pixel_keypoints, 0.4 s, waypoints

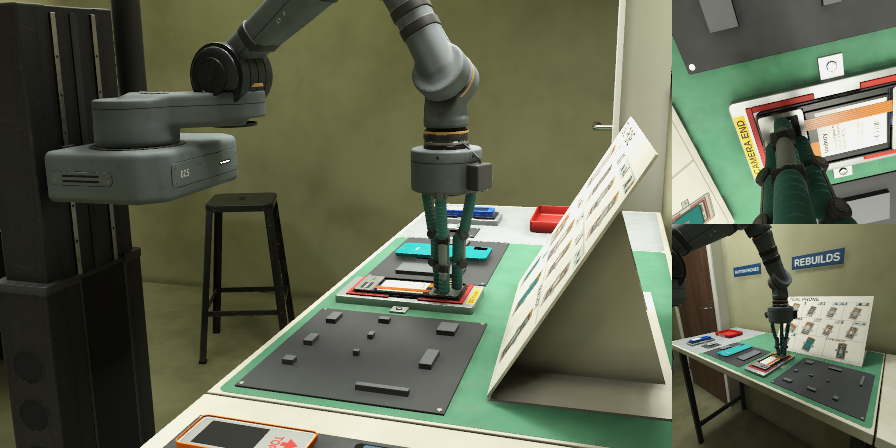R 163 85 1100, 4 98 21, -98 7 -16, 16. Base. Camera 358, -3 -98 -22

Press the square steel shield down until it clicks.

R609478502620595502597598502
